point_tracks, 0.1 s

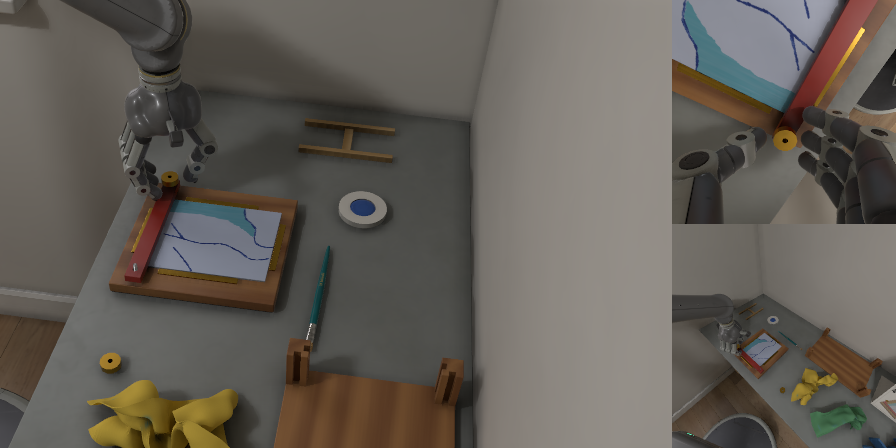R -267 -82 1277, -7 72 69, -95 17 -26, 39, tips 0 -32 176, 30 29 178, 0 30 178, -30 30 178. Base. Camera 905, 6 -72 -69
0: (163.1, 111.4, 1.194)
1: (187.7, 169.6, 1.284)
2: (151.0, 175.0, 1.269)
3: (0.000, -0.032, 0.176)
4: (0.030, 0.029, 0.178)
5: (0.000, 0.030, 0.178)
6: (-0.030, 0.030, 0.178)
base: (0.000, 0.000, 0.000)

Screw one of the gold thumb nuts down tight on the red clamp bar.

0: (163.3, 110.2, 1.195)
1: (184.3, 163.6, 1.293)
2: (154.9, 179.3, 1.261)
4: (0.030, 0.029, 0.177)
